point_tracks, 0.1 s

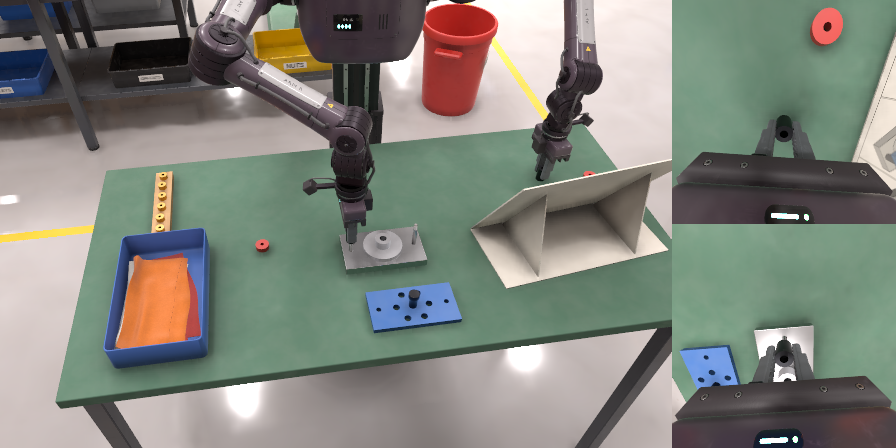R 34 19 1277, 1 70 72, -14 -71 69, 23. L 551 -141 1504, 2 69 72, 23 70 -68, 22. Base. Camera 1872, -1 -70 -72
0: (350.1, 192.4, 1.191)
1: (351.4, 238.4, 1.262)
2: (348.4, 224.7, 1.292)
10: (553.2, 133.6, 1.418)
11: (545.2, 175.0, 1.490)
12: (537.7, 165.1, 1.518)
base: (0.000, 0.000, 0.000)

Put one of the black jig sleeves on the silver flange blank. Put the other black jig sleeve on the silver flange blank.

0: (349.9, 194.1, 1.196)
1: (350.4, 236.1, 1.275)
2: (349.0, 229.8, 1.289)
10: (553.2, 133.6, 1.418)
11: (543.2, 172.3, 1.497)
12: (539.6, 167.6, 1.511)
base: (0.000, 0.000, -0.001)
